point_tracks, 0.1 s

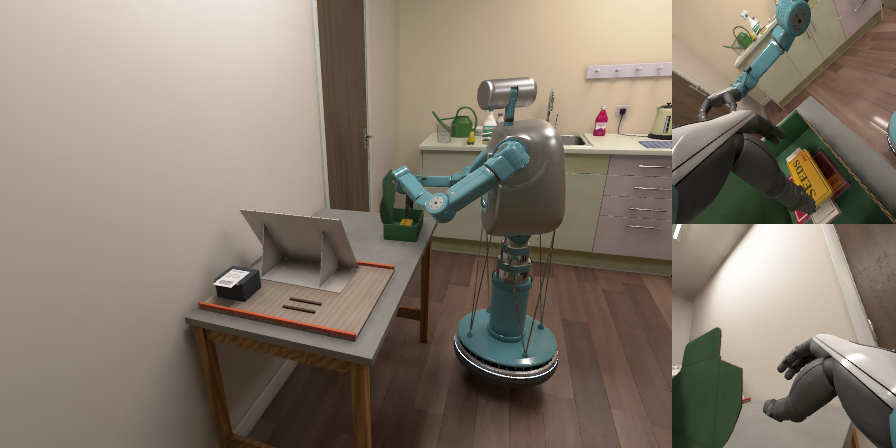R 290 -200 2134, -49 58 -65, -75 -66 -2, 44, tips 14 17 124, 22 76 126, 4 75 126. L 342 -66 1922, 5 93 37, -32 37 -87, 92, tips 15 6 125, 21 -100 125, 4 -100 125. Base. Camera 771, -6 -93 -37
0: (399.4, 173.2, 2.212)
1: (395.0, 188.8, 2.135)
2: (385.8, 180.7, 2.134)
3: (0.014, 0.017, 0.124)
4: (0.022, 0.076, 0.126)
5: (0.004, 0.075, 0.126)
10: (407.9, 184.5, 1.877)
11: (405.5, 213.1, 1.873)
12: (409.5, 205.1, 1.970)
13: (0.015, 0.006, 0.125)
14: (0.021, -0.100, 0.125)
15: (0.004, -0.100, 0.125)
base: (0.000, 0.000, 0.000)

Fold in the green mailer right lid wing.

0: (396.4, 173.6, 2.218)
1: (392.2, 188.4, 2.137)
2: (383.1, 180.5, 2.137)
4: (0.021, 0.076, 0.126)
10: (407.8, 184.6, 1.877)
11: (405.5, 213.2, 1.873)
12: (409.5, 205.2, 1.971)
